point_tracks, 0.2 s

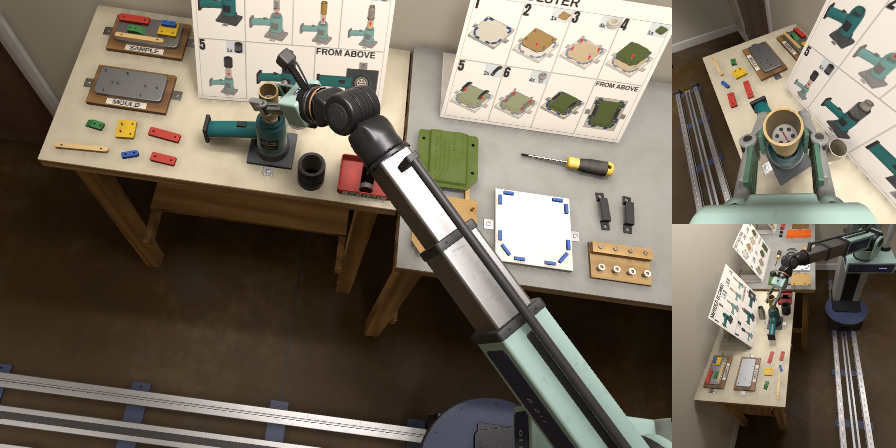R -136 -245 1046, -72 -25 65, 58 -73 36, 35. Base. Camera 1860, 7 -39 -92
0: (306.8, 102.4, 0.968)
1: (255.2, 105.0, 1.036)
2: (273.0, 86.7, 1.056)
base: (0.000, 0.000, 0.000)

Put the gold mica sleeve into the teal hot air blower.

0: (306.5, 109.7, 0.988)
1: (257.5, 110.2, 1.059)
2: (271.9, 95.4, 1.075)
